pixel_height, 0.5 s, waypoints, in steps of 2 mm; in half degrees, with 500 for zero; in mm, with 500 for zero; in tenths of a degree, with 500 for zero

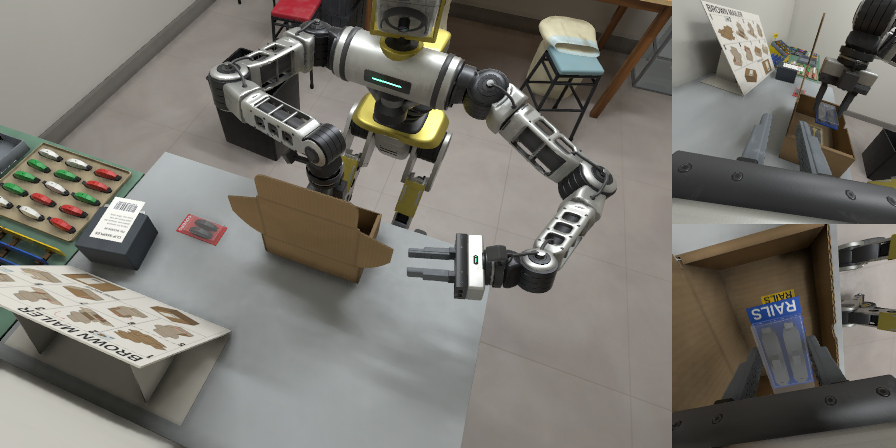R -11 721 517, 0 100 0, 35 0 94, 52. L 160 651 357, -97 19 17, 17 -1 99, 30. Base. Camera 1630, 2 83 56, 100 -2 0

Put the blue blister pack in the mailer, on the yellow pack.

R323223434500500500499 L413262489500500500500 B500500500
